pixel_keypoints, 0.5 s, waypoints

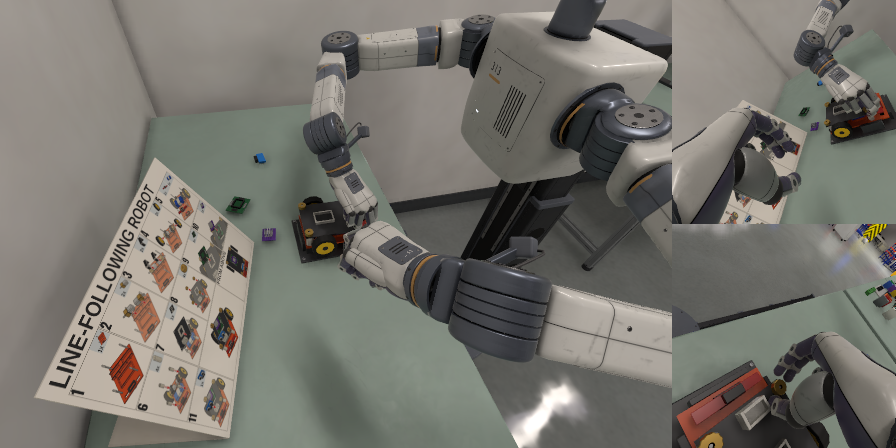R 52 -4 787, -4 67 74, 69 56 -47, 24, tips 14 28 124, 24 67 126, 6 67 125, -10 40 66, -21 39 60. L 46 65 487, -24 43 87, 55 80 -24, 26, tips 15 -26 125, 24 -67 125, 7 -67 126, -10 -40 66, -21 -39 60. Base. Camera 657, 4 -68 -73

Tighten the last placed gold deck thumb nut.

R526438502511500478530492523t501498500i500500500m500501500l500500500 L564518500538583501522549499t500500500i500500500m500500500r500500499l500500500 B500500500
